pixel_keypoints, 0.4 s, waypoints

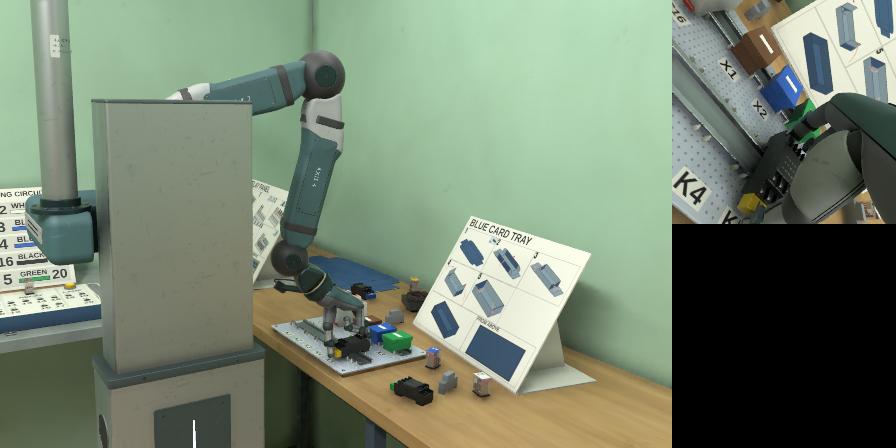R 30 254 1436, 16 99 3, 85 -15 51, 53, tips 16 0 124, 16 91 125, 6 45 63. Base. Camera 556, 2 -98 -19

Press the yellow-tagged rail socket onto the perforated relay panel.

R504584498502673501525664496t500527499i501475499m500500500 B500500500
